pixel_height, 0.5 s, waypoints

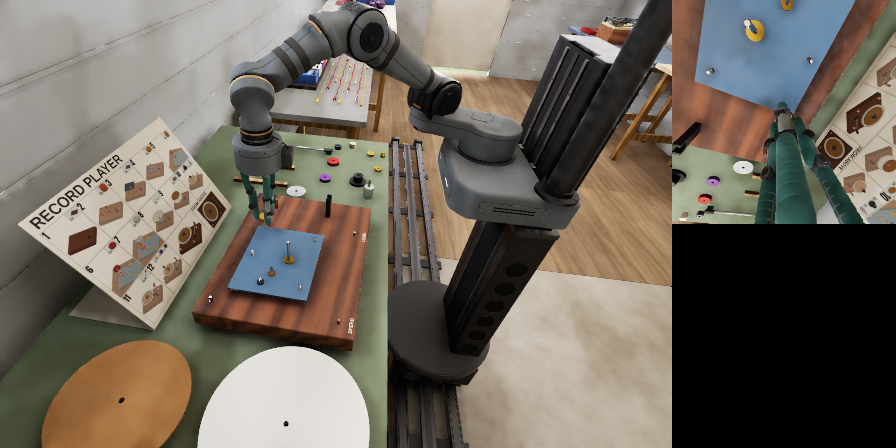R -141 529 632, 0 100 -1, -53 -1 -85, 25. Base. Camera 651, 4 66 75, 100 -6 0

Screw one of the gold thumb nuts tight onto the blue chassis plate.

R264214122500500500475 B500602500
